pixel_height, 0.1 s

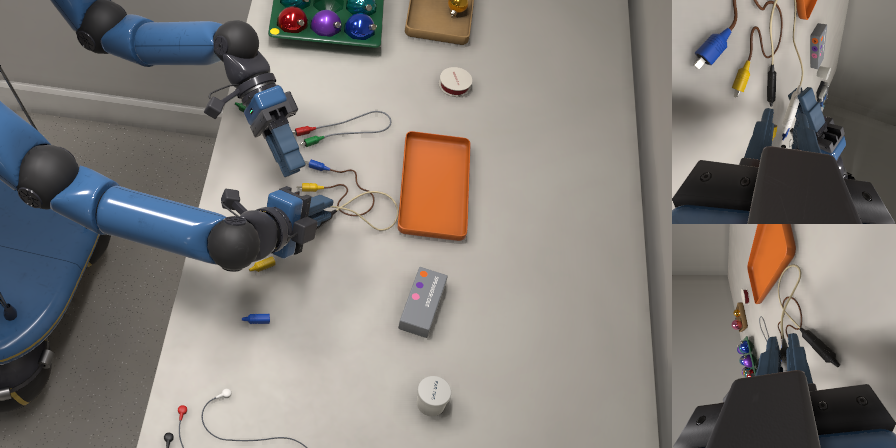R 69 1338 1055, 58 45 68, -11 87 -48, 12. L 20 1324 1130, 45 46 -76, 22 -89 -41, 26. Camera 1398, 6 79 61, 100 -7 0

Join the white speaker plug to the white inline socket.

R322210059476487489488 L294165072521500495500
